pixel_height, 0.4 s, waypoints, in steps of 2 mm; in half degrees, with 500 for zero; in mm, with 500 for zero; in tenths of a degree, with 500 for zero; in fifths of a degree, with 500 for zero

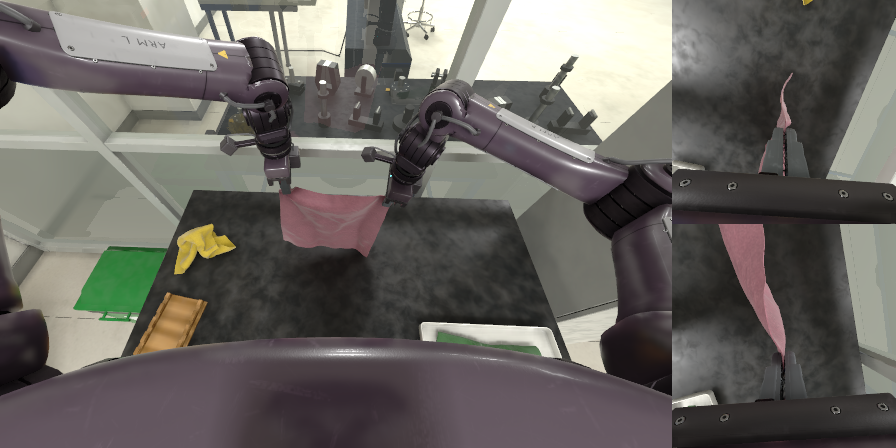R 132 525 396, -12 98 13, 20 -10 97, 2. L -122 476 398, 0 100 0, -12 0 99, 2. Base. Head 0 58. Camera 1622, 0 85 53, 100 0 0

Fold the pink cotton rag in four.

R393190566488484487498 L287189569501516500499 B499500500
